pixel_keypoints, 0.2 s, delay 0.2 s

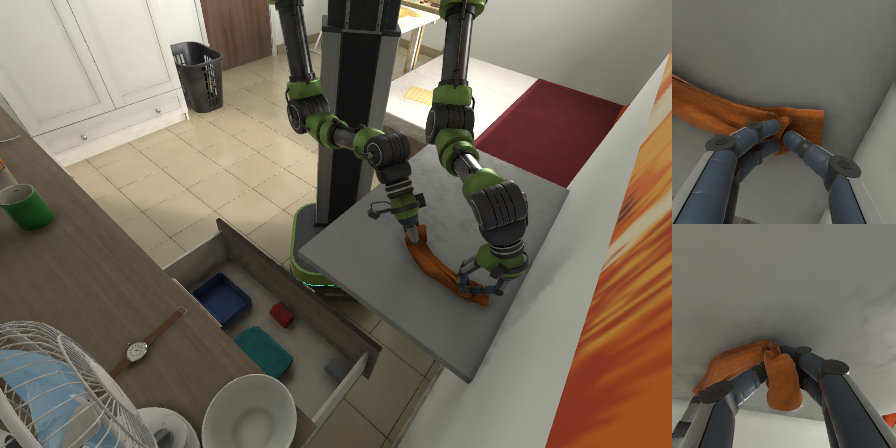R 196 30 821, 36 62 70, -5 -74 67, 0, tips 0 -13 145, 12 3 147, -12 4 146. L 308 143 739, -17 63 76, 83 50 -23, 3, tips 0 8 145, 12 -13 148, -12 -12 147. Base. Camera 1487, 7 -68 -73

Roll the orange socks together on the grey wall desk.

R569468494579522492576510499t500522488i500481490m500483491 L668519507664593474617555510t500548500i500461500m500459500 B500500500
